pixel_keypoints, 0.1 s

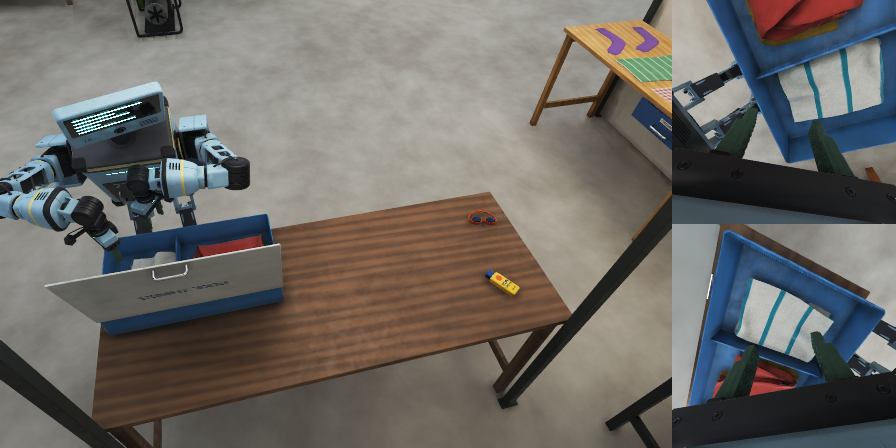R -746 95 1498, -3 64 77, -78 -49 38, 62. L -649 -19 1605, -7 60 80, -32 74 -59, 61. Base. Camera 1488, 3 -66 -75

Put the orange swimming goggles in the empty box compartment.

R254499496278542498259524497 L310455490312501490328474493 B500500500
